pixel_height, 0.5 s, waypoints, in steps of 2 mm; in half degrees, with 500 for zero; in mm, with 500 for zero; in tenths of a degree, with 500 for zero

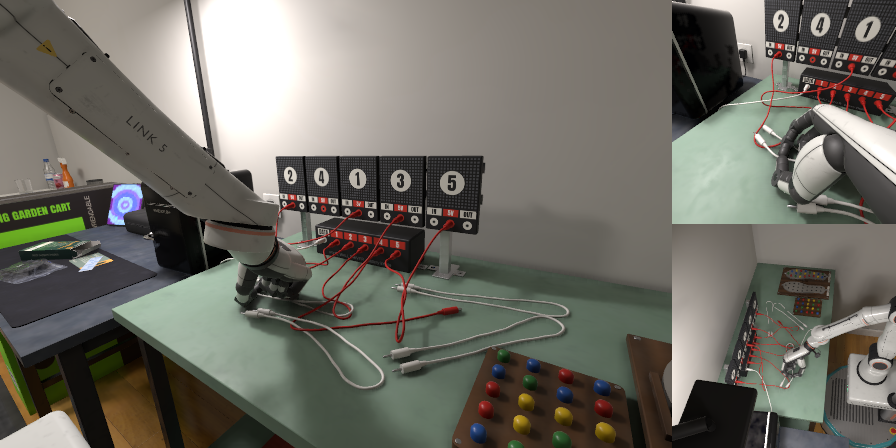R -182 320 594, -42 87 26, 52 -1 86, 0, tips 27 56 155, 30 74 157, 9 62 93, -14 58 83, -30 58 75. Base. Camera 1097, -2 28 96, 100 6 0

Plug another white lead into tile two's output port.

R249285403504490509500t498505498i498494497m500503496r500502497l500501497 B500500500
